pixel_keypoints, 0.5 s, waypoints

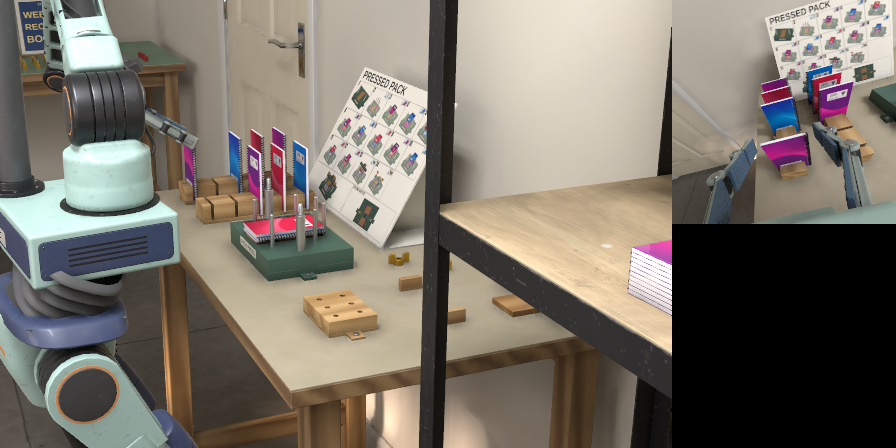R -320 -185 2186, 78 42 47, 38 29 -88, 95. Camera 662, 0 -95 -32

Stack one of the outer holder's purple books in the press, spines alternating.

R299331501343362496355377506
